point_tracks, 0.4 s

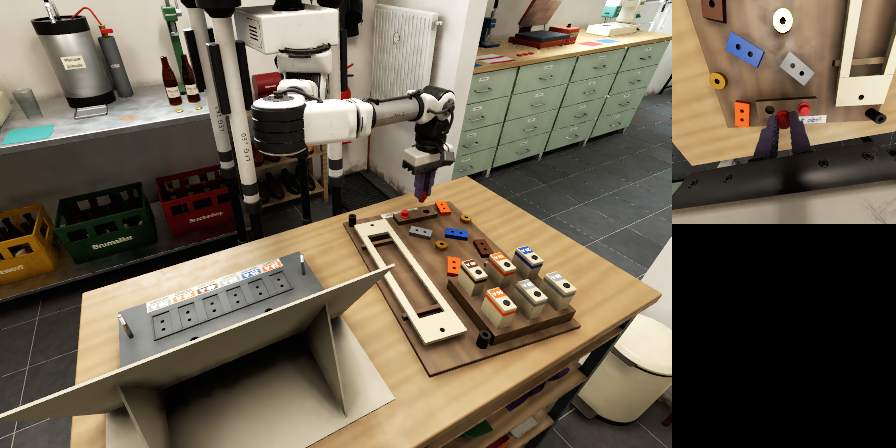R 219 -81 907, 2 80 60, -89 29 -36, 16. Base. Camera 579, -1 -80 -60
0: (428.2, 146.8, 0.836)
1: (427.5, 189.1, 0.914)
2: (416.0, 192.7, 0.901)
base: (0.000, 0.000, 0.000)

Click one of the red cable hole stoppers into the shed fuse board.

0: (401.6, 150.2, 0.776)
1: (400.2, 195.9, 0.851)
2: (393.2, 198.1, 0.844)
